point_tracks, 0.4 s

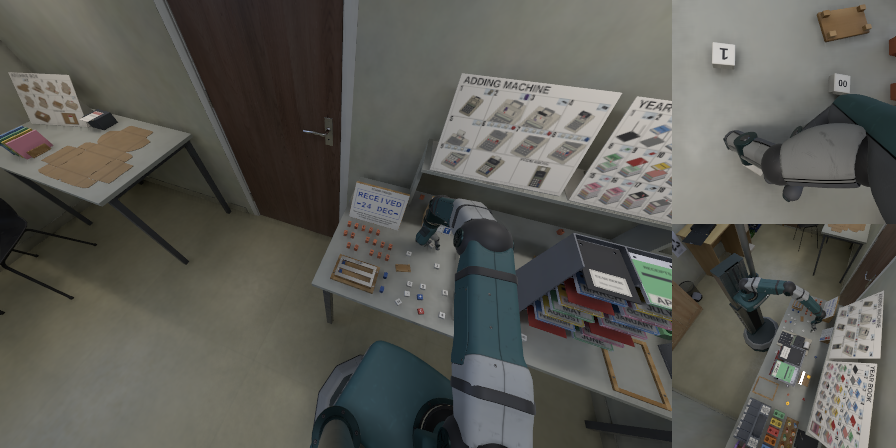R 406 72 976, 53 24 82, -70 67 26, 0, tips 65 45 113, 21 47 121, 6 38 105. Base. Camera 851, 0 -59 -81
0: (422.3, 234.0, 0.879)
1: (429.9, 238.0, 0.974)
2: (426.2, 241.0, 0.979)
3: (0.065, 0.045, 0.113)
4: (0.021, 0.047, 0.121)
5: (0.006, 0.038, 0.105)
base: (0.000, 0.000, 0.000)

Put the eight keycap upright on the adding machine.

0: (421.6, 235.4, 0.886)
1: (429.2, 239.1, 0.981)
2: (425.5, 242.0, 0.986)
3: (0.064, 0.047, 0.113)
4: (0.021, 0.047, 0.122)
